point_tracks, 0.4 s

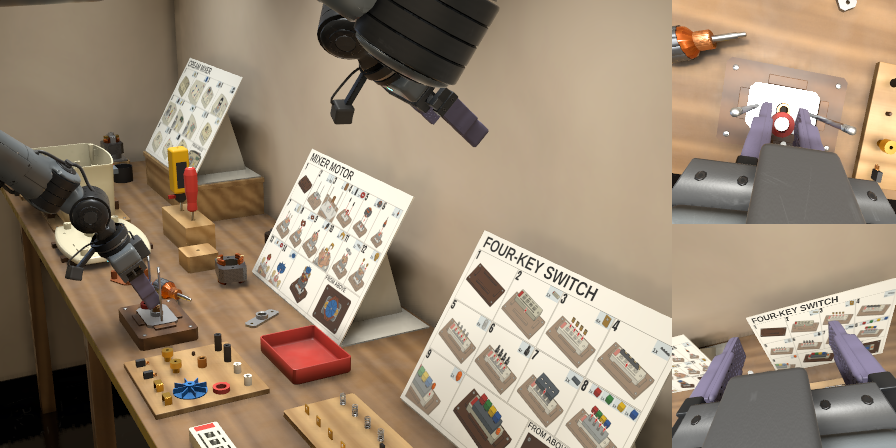R 154 -134 1189, 66 51 55, 42 37 -83, 94. L -347 136 1699, 41 78 47, 45 28 -85, 27. Base. Camera 720, 0 -95 -31
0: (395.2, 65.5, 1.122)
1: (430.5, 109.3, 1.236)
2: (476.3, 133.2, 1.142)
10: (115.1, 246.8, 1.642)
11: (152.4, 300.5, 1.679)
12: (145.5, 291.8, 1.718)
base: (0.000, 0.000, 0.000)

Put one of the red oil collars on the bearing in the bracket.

0: (395.3, 65.4, 1.122)
1: (430.6, 109.2, 1.236)
2: (476.4, 133.1, 1.142)
10: (123.5, 246.0, 1.648)
11: (159.6, 298.3, 1.690)
12: (154.2, 291.8, 1.720)
